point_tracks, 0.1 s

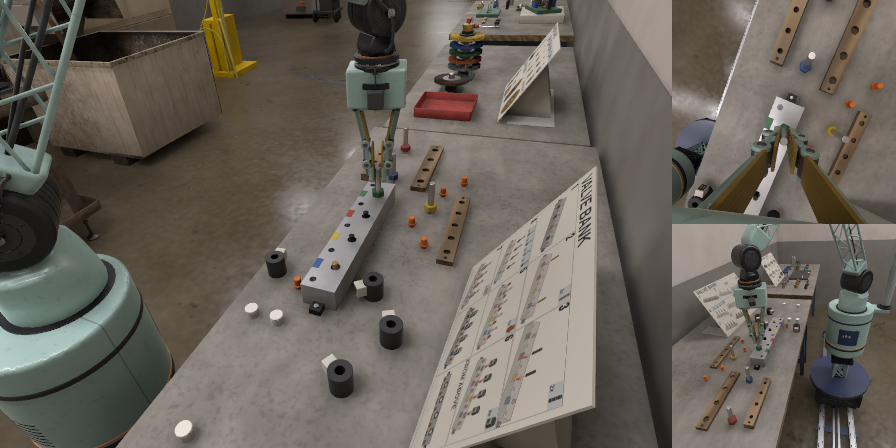R 98 -125 949, 7 80 59, 99 3 -15, 14. Base. Camera 582, -7 -81 -59
0: (376.4, 121.0, 0.878)
1: (369.7, 169.7, 0.951)
2: (384.1, 169.8, 0.946)
base: (0.000, 0.000, 0.000)

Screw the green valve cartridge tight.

0: (376.0, 121.2, 0.877)
1: (372.7, 169.2, 0.952)
2: (380.6, 170.8, 0.943)
